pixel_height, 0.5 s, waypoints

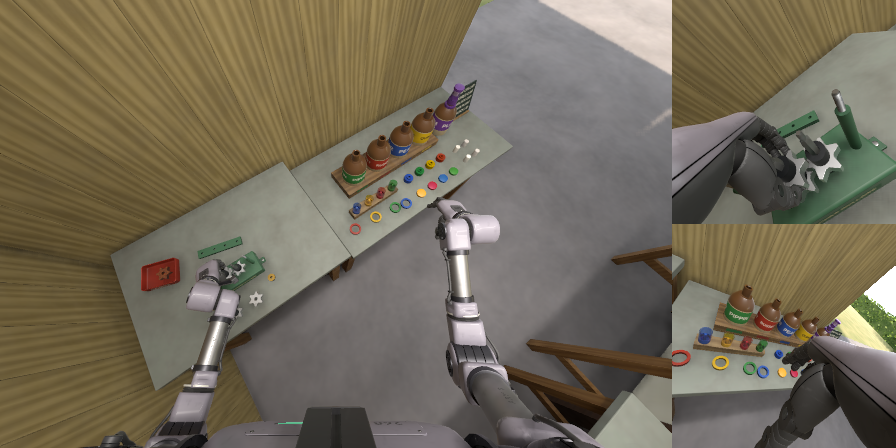R 350 734 299, 0 100 0, 0 0 100, 96, tips 15 -12 123, 26 105 124, 5 106 125, -16 106 122, -40 102 103. L -421 858 132, 0 100 0, 57 0 -82, 42, tips 15 -18 124, 23 -74 126, 5 -77 126, -13 -69 122, -33 -70 109. Base. Camera 954, 0 93 36, 100 0 0

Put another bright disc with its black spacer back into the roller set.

R434220219 L222272111500500500516t500510500i501490500m500491500r499486500l498488500 B500500500
